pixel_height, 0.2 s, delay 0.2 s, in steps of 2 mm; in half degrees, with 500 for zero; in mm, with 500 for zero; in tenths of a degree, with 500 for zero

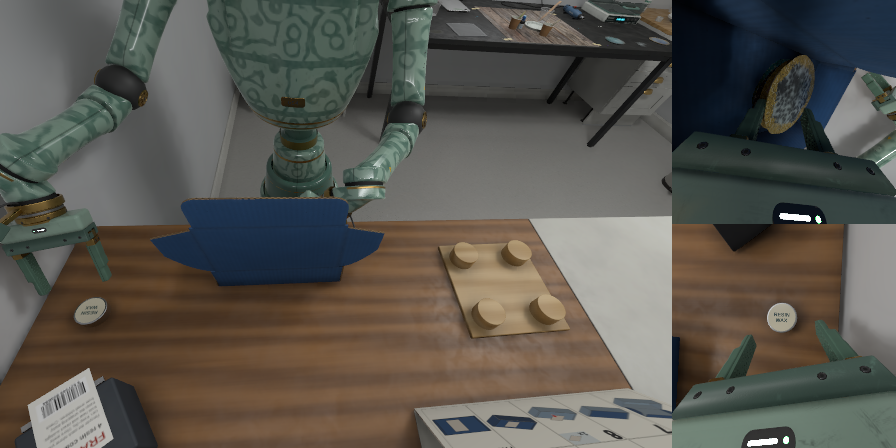R -427 523 251, 17 85 -49, -94 -1 -33, 84. L -59 535 372, -69 71 -12, -70 -70 -12, 50. Base. Camera 1395, 7 79 61, 100 -8 0

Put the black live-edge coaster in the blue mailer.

R074279436 L296225450500500499500 B500500500
